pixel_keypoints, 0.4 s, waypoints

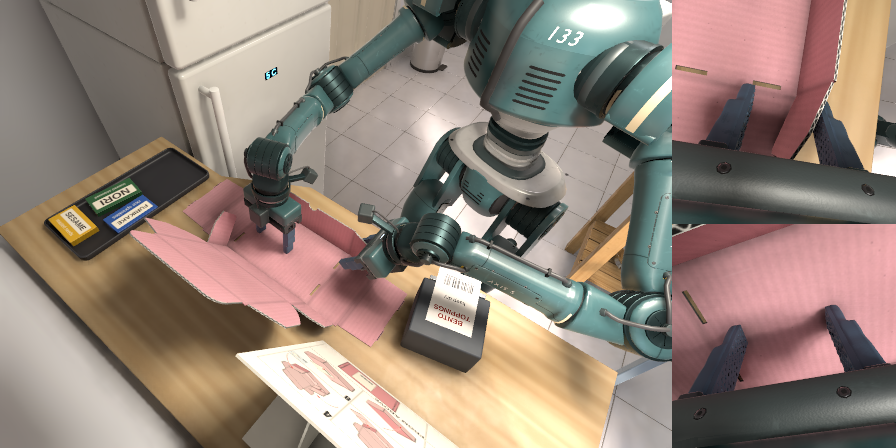R -129 26 783, -8 65 75, 77 52 -37, 69. L 38 57 727, -53 17 83, 61 -61 51, 50. Base. Camera 647, 6 -63 -78

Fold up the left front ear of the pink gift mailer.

R437466517425506518456542515 L539539466524542485493592462 B500500500
